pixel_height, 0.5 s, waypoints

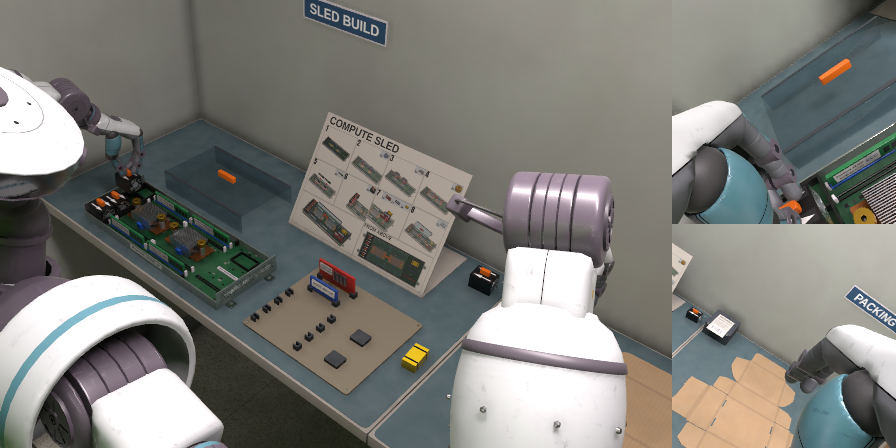R 266 601 614, 0 100 0, 67 0 75, 119, tips 21 -14 152, 30 130 154, 6 130 155. L -506 1022 1567, -2 100 -1, -67 -2 -75, 5, tips 22 -44 153, 34 -70 155, 10 -69 154. Base. Camera 1133, 1 60 80, 100 -2 0

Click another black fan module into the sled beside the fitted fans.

R549319531t500500500i500500500 L126170102500502496495t501487496i499506498m499508496 B500500500
